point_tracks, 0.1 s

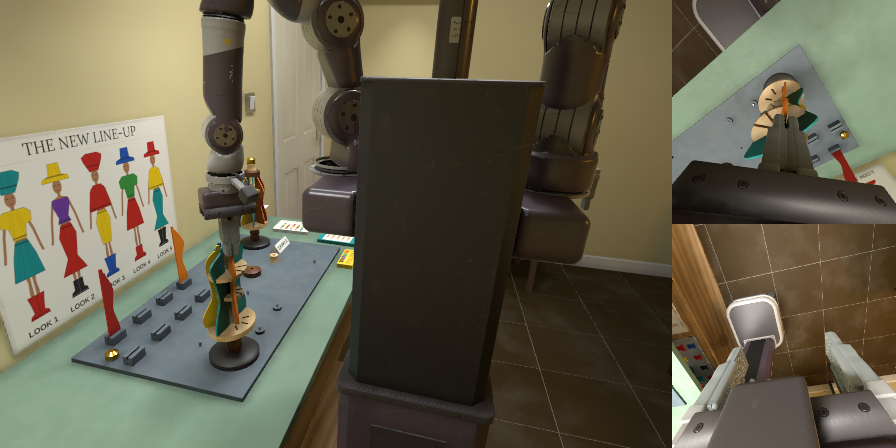R 526 -53 949, -3 94 35, 96 12 -24, 94. L -207 47 793, -3 93 36, -87 15 -47, 3. Base. Camera 621, 2 -94 -35
0: (571.2, 149.3, 0.906)
1: (533.2, 198.0, 0.962)
2: (586.5, 203.0, 0.935)
10: (225.2, 188.0, 0.750)
11: (223.7, 248.1, 0.788)
12: (235.4, 245.9, 0.799)
base: (0.000, 0.000, 0.000)

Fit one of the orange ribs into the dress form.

0: (571.0, 149.3, 0.906)
1: (532.9, 198.0, 0.962)
2: (586.3, 203.0, 0.935)
10: (225.7, 197.0, 0.757)
11: (224.7, 256.0, 0.795)
12: (234.9, 254.0, 0.805)
